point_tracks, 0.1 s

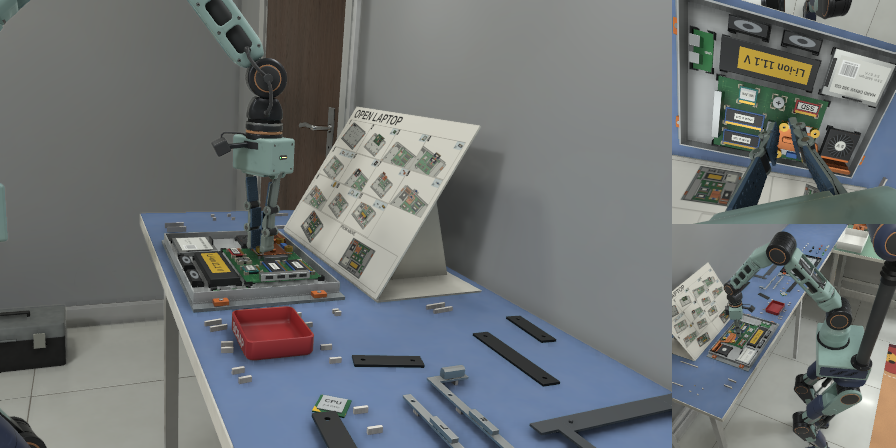R -136 25 1077, -6 97 24, -78 -20 60, 20. Base. Camera 329, 7 -97 -23
0: (261.8, 171.1, 1.048)
1: (267.5, 239.6, 1.065)
2: (251.9, 234.8, 1.089)
base: (0.000, 0.000, 0.000)

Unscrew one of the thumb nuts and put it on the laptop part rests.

0: (261.7, 171.1, 1.049)
1: (264.2, 240.0, 1.061)
2: (255.2, 234.4, 1.094)
